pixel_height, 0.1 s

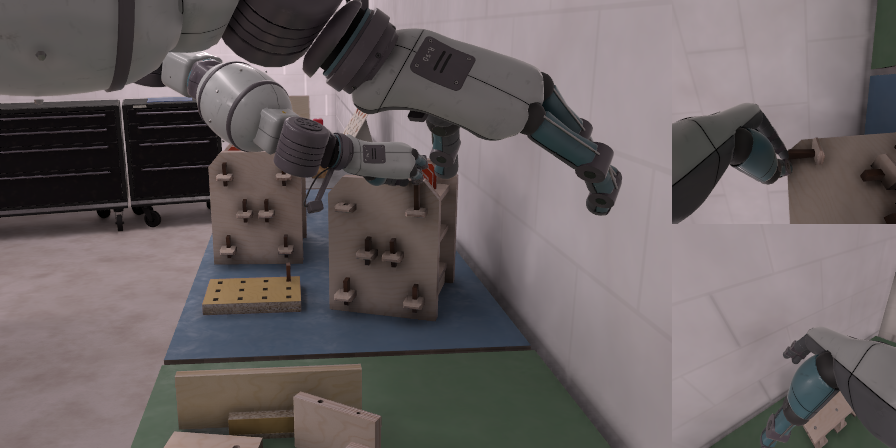R 155 116 583, 44 72 54, 77 1 -64, 119, tips 21 -14 152, 34 129 154, 9 130 155. L 134 269 1299, 40 42 81, -92 23 33, 0, tips 22 -48 153, 24 -73 156, 9 -55 93. Base. Camera 565, 0 26 96, 100 1 0

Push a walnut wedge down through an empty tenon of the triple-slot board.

R521173448500500500500t500500500i500501500m500500500 L406187279499500504501t500501500i503515495m500500500 B500500500
